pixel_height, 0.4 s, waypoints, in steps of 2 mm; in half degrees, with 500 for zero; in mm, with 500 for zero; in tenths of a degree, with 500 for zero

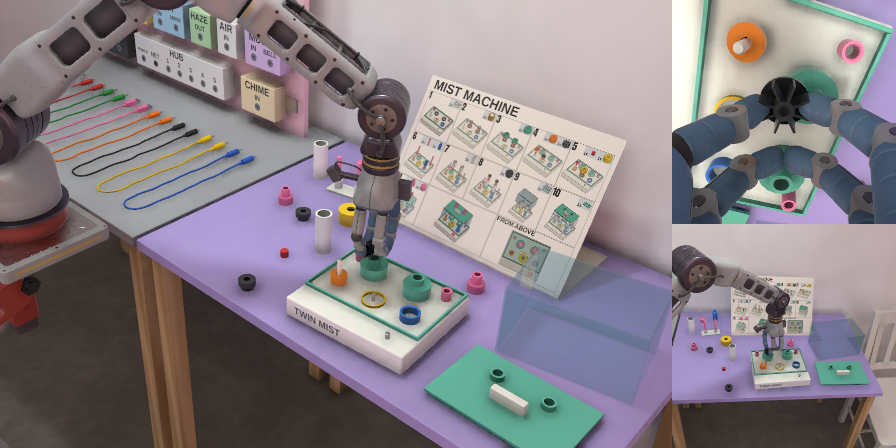R 86 759 1150, -1 100 0, 36 1 93, 18, tips 19 -16 146, 18 18 146, -18 6 142, -18 -7 142. Base. Camera 1634, 1 53 85, 100 -3 0

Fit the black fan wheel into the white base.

R385266431500436500486t500512496i500483494m500497498r500504498
